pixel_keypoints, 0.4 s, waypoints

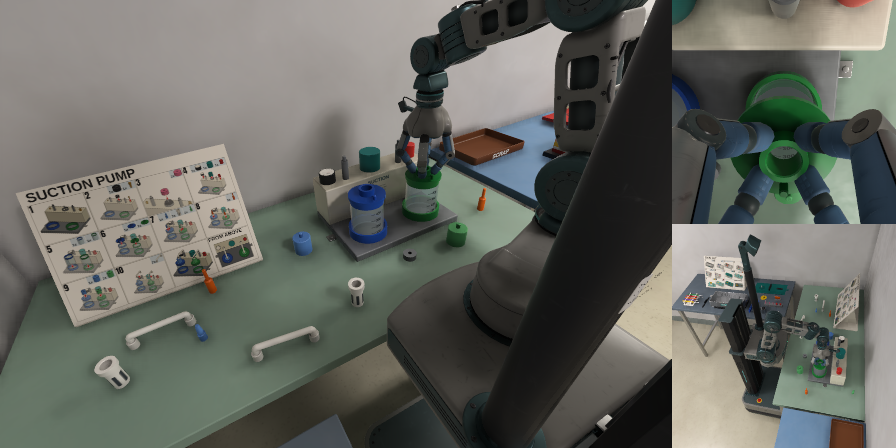R 225 -144 805, 9 80 59, 94 12 -30, 30, tips 0 -24 156, 24 0 156, 0 25 156, -25 0 156. Base. Camera 534, -9 -80 -59

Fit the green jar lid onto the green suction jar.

R590341494579410492593412497t500516493i475500487m500474487r526500487 B500500500
